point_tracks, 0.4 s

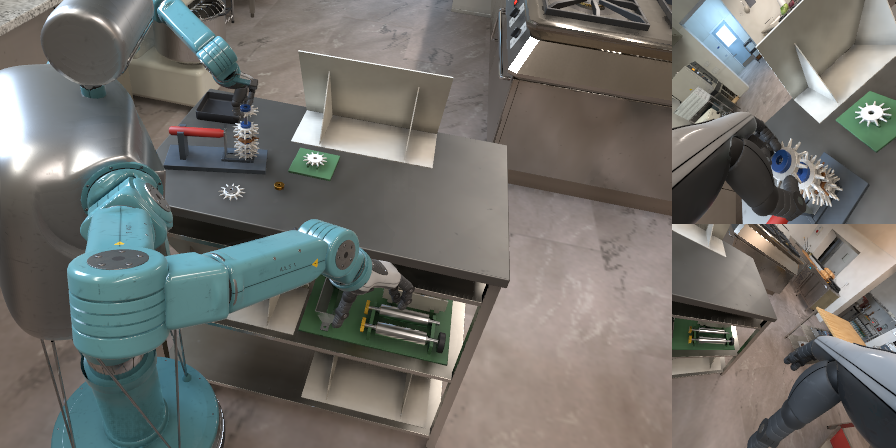R 55 143 923, -9 75 66, 88 -25 40, 96, tips 15 -12 123, 21 106 124, 4 106 125. L -234 -285 1433, -5 76 65, -23 63 -75, 24, tips 16 -20 107, 16 -74 107, 6 -44 64. Base. Camera 904, 9 -75 -66
0: (378.1, 257.7, 0.844)
1: (337.4, 320.2, 0.900)
2: (397.3, 298.4, 0.946)
3: (0.015, -0.012, 0.123)
4: (0.021, 0.106, 0.124)
5: (0.004, 0.106, 0.125)
10: (241.4, 68.9, 1.355)
11: (241.1, 116.7, 1.417)
12: (247.1, 108.6, 1.449)
13: (0.016, -0.020, 0.107)
14: (0.016, -0.074, 0.107)
15: (0.006, -0.044, 0.064)
base: (0.000, 0.000, 0.000)

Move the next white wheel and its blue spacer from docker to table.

0: (378.1, 257.8, 0.844)
1: (337.4, 320.3, 0.900)
2: (397.3, 298.5, 0.946)
10: (242.8, 54.6, 1.331)
11: (241.8, 102.2, 1.399)
12: (245.9, 96.9, 1.421)
13: (0.018, -0.031, 0.104)
14: (0.018, -0.063, 0.104)
15: (0.006, -0.045, 0.062)
